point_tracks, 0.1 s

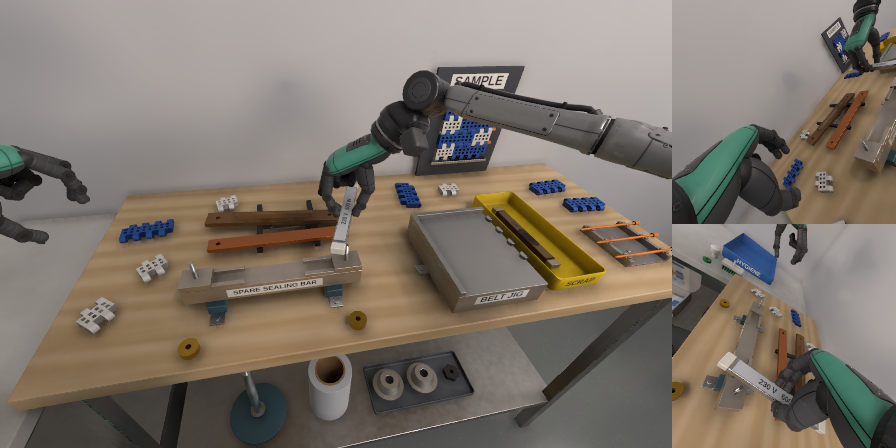R 17 -27 540, -2 78 63, -99 -12 11, 17, tips 15 29 124, 23 61 125, 7 61 125, -10 40 61, -20 38 54. L -367 -13 402, 9 52 85, -31 82 -48, 50, tips 15 -14 124, 24 -79 125, 6 -80 126, -10 -40 66, -21 -39 59. Base. Head -12 31. Camera 1300, 3 -78 -63
0: (347.8, 143.6, 0.464)
1: (354.8, 208.9, 0.538)
2: (334.2, 206.6, 0.542)
3: (0.015, 0.029, 0.124)
4: (0.023, 0.061, 0.125)
5: (0.007, 0.061, 0.125)
6: (-0.010, 0.040, 0.061)
7: (-0.020, 0.038, 0.054)
10: (-50.2, 145.5, 0.300)
11: (34.6, 235.4, 0.385)
12: (74.3, 192.2, 0.419)
13: (0.015, -0.014, 0.124)
14: (0.024, -0.079, 0.125)
15: (0.006, -0.080, 0.126)
16: (-0.010, -0.040, 0.066)
17: (-0.021, -0.039, 0.059)
base: (0.000, 0.000, 0.000)
head: (-0.202, 0.549)

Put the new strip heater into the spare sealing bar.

0: (337.0, 146.9, 0.456)
1: (341.2, 212.9, 0.529)
2: (329.2, 210.3, 0.534)
3: (0.017, 0.051, 0.116)
4: (0.022, 0.051, 0.122)
5: (0.006, 0.050, 0.121)
7: (-0.020, 0.039, 0.054)
10: (-50.9, 145.6, 0.300)
11: (34.2, 235.5, 0.385)
12: (73.9, 192.3, 0.419)
15: (0.006, -0.080, 0.125)
16: (-0.010, -0.040, 0.065)
